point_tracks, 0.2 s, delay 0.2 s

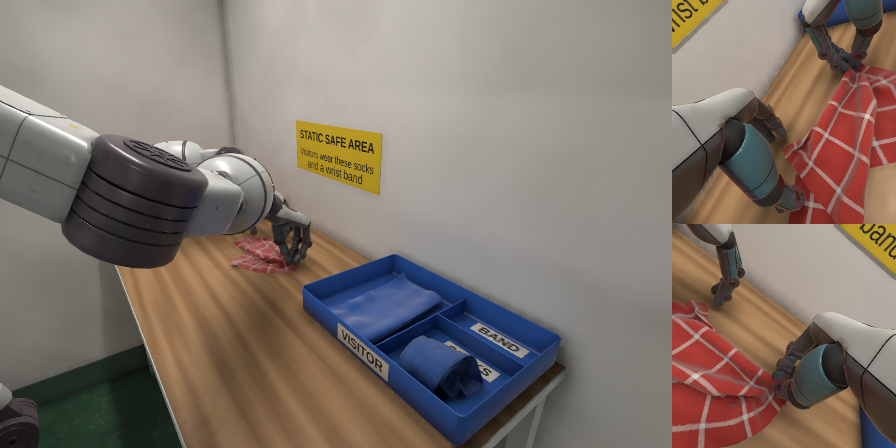R -120 88 999, 0 93 36, 76 -23 61, 0, tips 22 49 153, 32 64 154, 7 62 155. L -211 20 1167, -3 93 36, -100 -5 5, 82, tips 21 -6 153, 30 -107 155, 5 -110 154. Base. Camera 477, 1 -93 -36
0: (289.5, 213.8, 0.955)
1: (288.2, 256.1, 0.993)
2: (294.3, 254.0, 1.005)
3: (0.022, 0.049, 0.153)
4: (0.032, 0.064, 0.154)
5: (0.007, 0.062, 0.155)
10: (267.4, 193.3, 1.124)
11: (253.2, 228.5, 1.170)
12: (284.7, 230.2, 1.164)
13: (0.021, -0.006, 0.153)
14: (0.030, -0.107, 0.155)
15: (0.005, -0.110, 0.154)
base: (0.000, 0.000, 0.000)

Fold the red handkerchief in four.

0: (289.5, 213.8, 0.955)
1: (288.3, 256.2, 0.993)
2: (294.4, 254.1, 1.005)
3: (0.025, 0.079, 0.140)
4: (0.029, 0.047, 0.146)
5: (0.007, 0.051, 0.148)
10: (262.2, 194.0, 1.118)
11: (249.9, 229.1, 1.167)
12: (278.3, 230.9, 1.159)
13: (0.021, -0.013, 0.153)
14: (0.030, -0.101, 0.155)
15: (0.005, -0.105, 0.154)
